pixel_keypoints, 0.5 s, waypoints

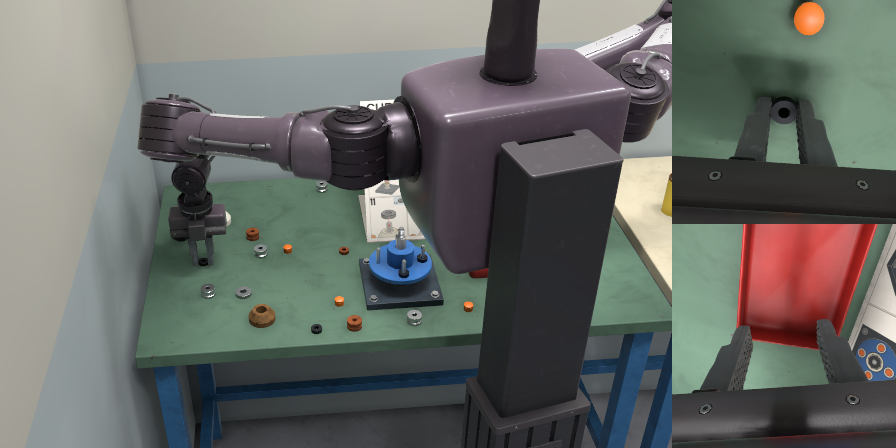R 374 -14 1668, 2 83 56, -34 -52 78, 51. L -277 73 1739, 2 83 56, 100 -6 6, 20. Base. Camera 1047, -2 -83 -56

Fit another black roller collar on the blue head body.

R691410500693502500675474500 L370464488384536488368537489 B500500500
